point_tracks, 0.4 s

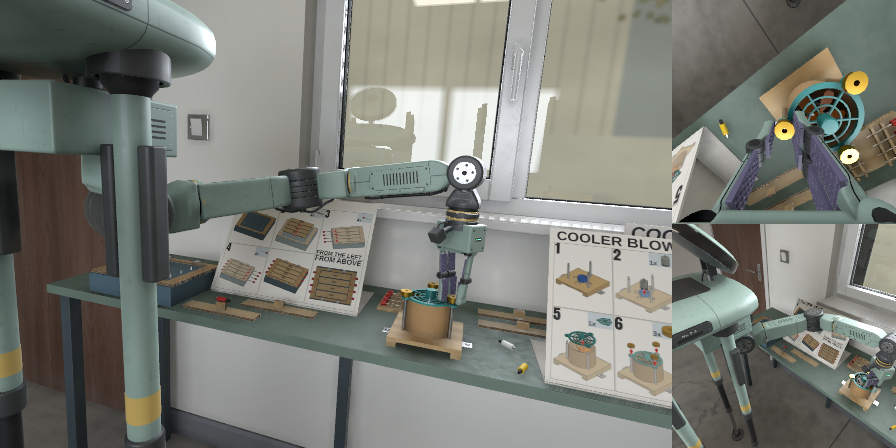R 243 142 823, -6 99 16, -58 -16 80, 22. Base. Camera 1114, 6 -99 -16
0: (459.3, 234.8, 0.804)
1: (461.6, 295.2, 0.806)
2: (444.9, 289.0, 0.840)
base: (0.000, 0.000, 0.000)

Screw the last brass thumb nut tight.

0: (458.7, 235.2, 0.805)
1: (453.6, 294.9, 0.809)
2: (451.5, 289.8, 0.840)
